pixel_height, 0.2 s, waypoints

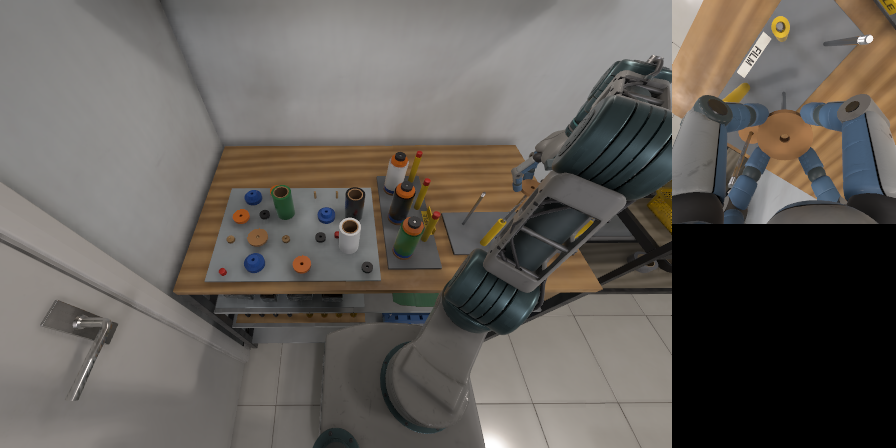R 514 510 474, 0 100 0, 8 0 100, 52, tips 0 -35 157, 36 0 157, 0 36 157, -35 0 157. Base. Head 2 55. Camera 686, 0 82 57, 100 0 0

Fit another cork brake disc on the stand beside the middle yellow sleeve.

R530189165500500500485t500511496i485499495m502484494r514499495 B500500500
